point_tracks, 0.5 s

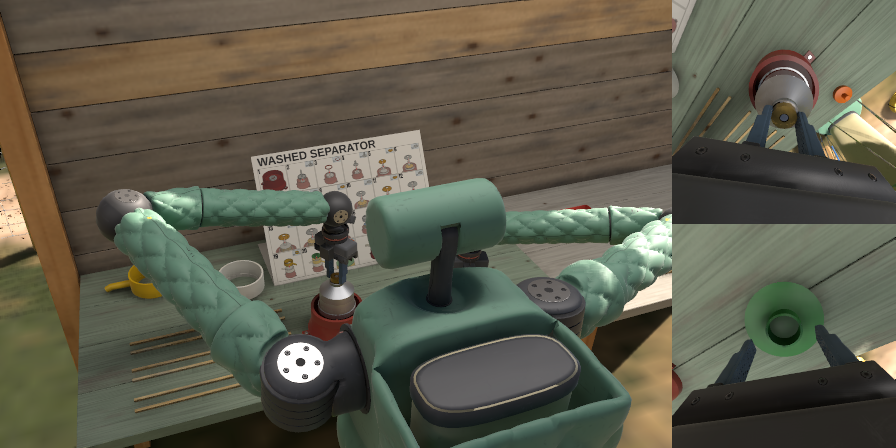R 363 188 1783, 1 84 54, 100 -2 1, 84. L 1 138 1666, 2 84 54, 75 35 -57, 33. Base. Camera 1199, -2 -84 -54
0: (466.5, 254.8, 1.718)
1: (444.1, 289.4, 1.783)
2: (480.4, 288.6, 1.784)
10: (334.6, 237.2, 1.602)
11: (342.9, 278.6, 1.651)
12: (328.0, 270.8, 1.681)
base: (0.000, 0.000, 0.000)

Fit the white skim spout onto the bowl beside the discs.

0: (466.6, 254.9, 1.718)
1: (444.2, 289.5, 1.783)
2: (480.4, 288.6, 1.784)
10: (334.6, 237.6, 1.602)
11: (333.7, 279.9, 1.648)
12: (336.8, 269.9, 1.685)
